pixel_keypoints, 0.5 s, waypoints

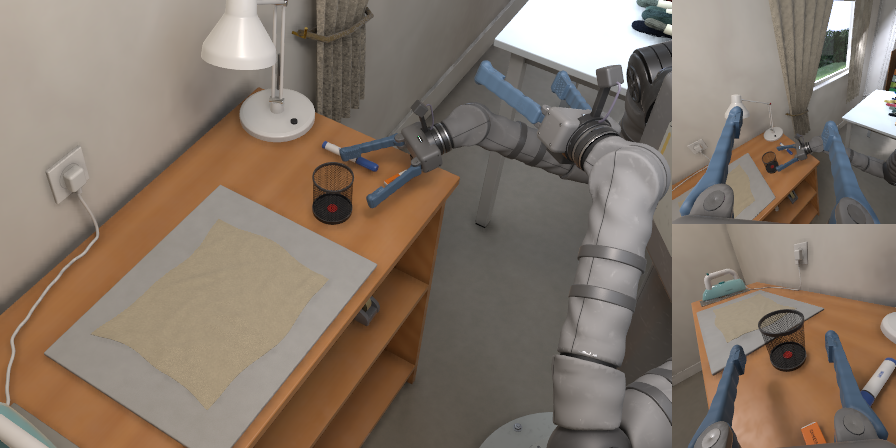R 46 -94 1708, -90 43 -6, -37 -70 61, 124. L 266 -206 1216, -36 -61 70, 88 1 47, 124. Camera 1285, 2 -67 -74

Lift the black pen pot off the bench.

R545418502 L732349500
